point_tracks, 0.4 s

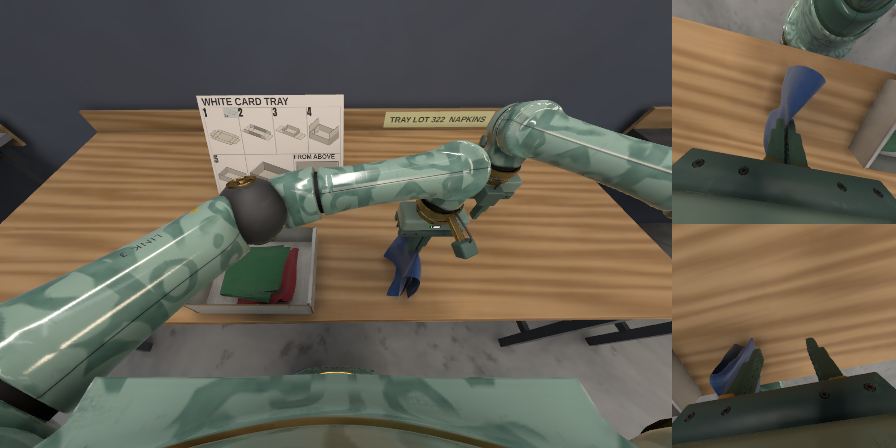R 286 -26 516, -1 58 82, 100 1 0, 60. L 169 48 482, 0 59 81, -100 0 0, 2. Base. Head 0 54. Camera 570, 0 -58 -81
0: (488.5, 172.2, 0.418)
1: (441.5, 211.6, 0.516)
2: (476.2, 212.1, 0.517)
10: (433.4, 209.8, 0.385)
11: (408.2, 245.4, 0.482)
12: (418.6, 245.4, 0.482)
base: (0.000, 0.000, 0.000)
head: (0.001, 0.948)

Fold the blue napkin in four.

10: (428.1, 215.9, 0.399)
11: (404.4, 249.3, 0.496)
12: (415.1, 249.3, 0.496)
